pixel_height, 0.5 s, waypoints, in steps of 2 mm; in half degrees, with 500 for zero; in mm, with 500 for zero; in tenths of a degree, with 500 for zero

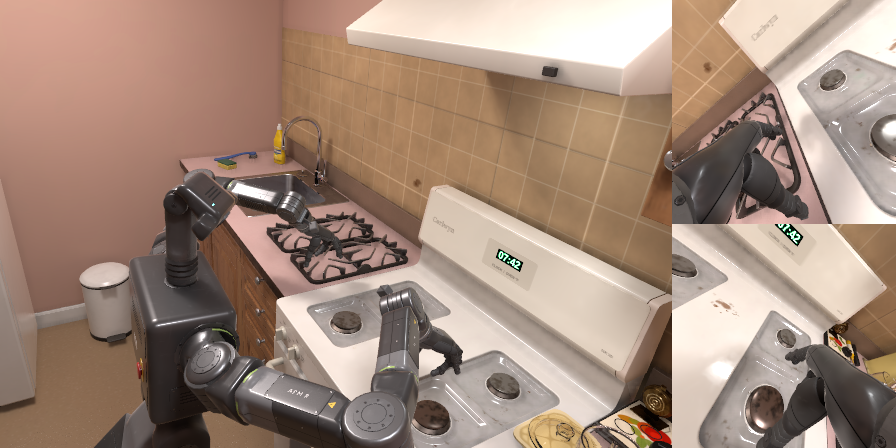R 249 734 843, 0 100 0, 92 0 39, 96, tips 15 -21 120, 22 110 122, 4 113 124, -11 42 110, -27 93 108. L -3 734 1321, 0 100 1, -85 1 -53, 96, tips 15 9 124, 22 -112 122, 4 -114 124, -11 -42 111, -29 -91 109. Base. Camera 1756, 2 42 91, 100 -5 0

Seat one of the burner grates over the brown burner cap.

R427366511500500500500t500500500i500502499m500500500r500500500l500501499 L321258511500500500500t500500500i501499499r500499501l501499499 B507639501
